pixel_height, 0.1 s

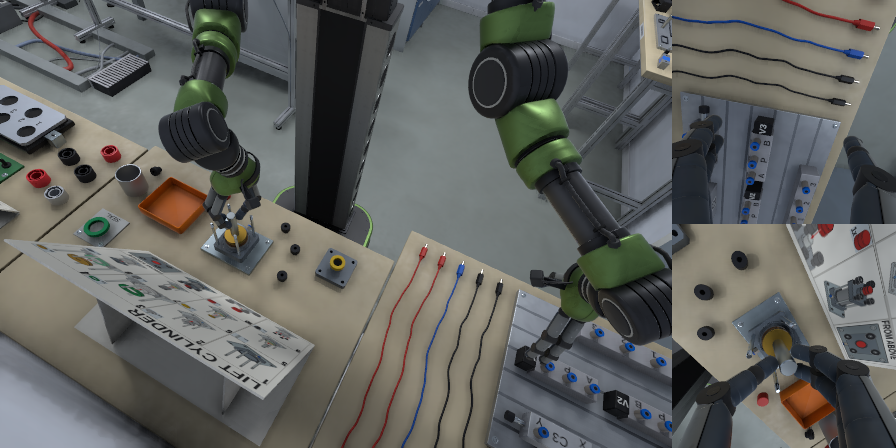R -147 608 419, -16 98 -11, -78 -19 -59, 14, tips 0 -15 145, 12 16 146, -12 16 146. L 435 586 224, 0 100 0, 36 0 93, 126, tips 0 75 145, 12 -74 147, -12 -74 147. Base. Camera 726, 9 82 56, 99 -10 0

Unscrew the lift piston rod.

R232216119500572500513t500491500i500505500m500505500 L540316139 B500500500
